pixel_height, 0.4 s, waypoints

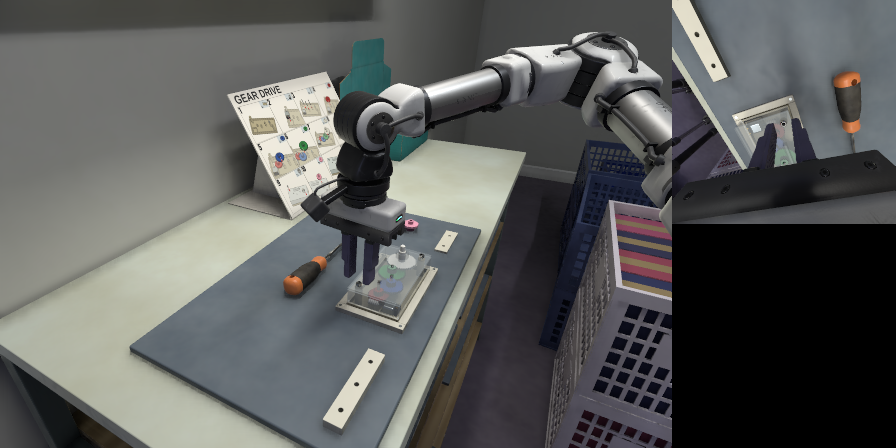R 33 342 496, -2 100 0, -82 -1 57, 22. Camera 418, 0 47 88, 100 0 0

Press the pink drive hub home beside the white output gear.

R369245098500494500500
